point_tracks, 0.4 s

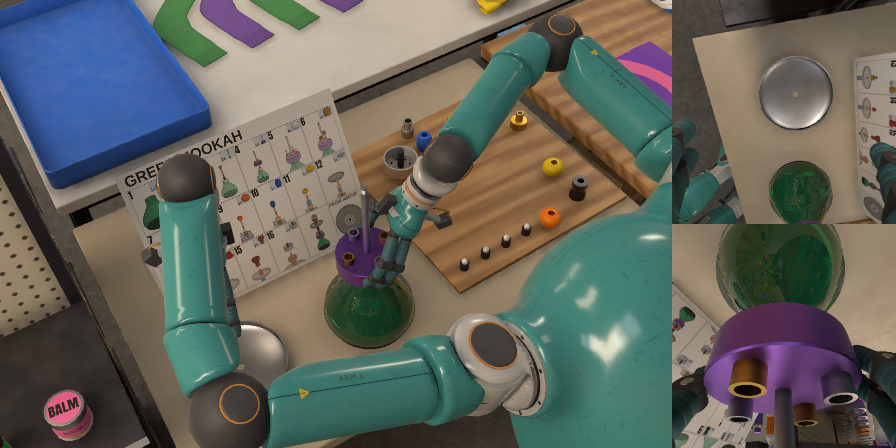R 56 50 1333, -48 63 62, 15 75 -64, 98, tips 0 -59 146, 12 56 147, -12 56 147. L -176 98 1185, 5 64 77, -31 -72 62, 126, tips 0 75 145, 12 -74 147, -12 -74 147. Base. Camera 1231, -5 -64 -76
0: (406.8, 207.0, 1.259)
1: (362.2, 226.3, 1.371)
2: (375.0, 281.4, 1.295)
3: (0.000, -0.059, 0.146)
4: (0.012, 0.056, 0.147)
5: (-0.012, 0.056, 0.147)
10: (201.3, 238.1, 1.093)
11: (205.2, 252.4, 1.230)
12: (226.5, 328.8, 1.139)
13: (0.000, 0.075, 0.145)
14: (0.012, -0.074, 0.147)
15: (-0.012, -0.074, 0.147)
base: (0.000, 0.000, 0.000)

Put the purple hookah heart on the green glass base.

0: (406.4, 213.7, 1.272)
1: (363.6, 235.8, 1.380)
2: (374.7, 283.6, 1.314)
3: (0.000, -0.024, 0.144)
4: (0.012, 0.028, 0.146)
5: (-0.012, 0.029, 0.146)
10: (200.8, 238.3, 1.094)
11: (204.8, 252.6, 1.231)
12: (226.1, 329.0, 1.140)
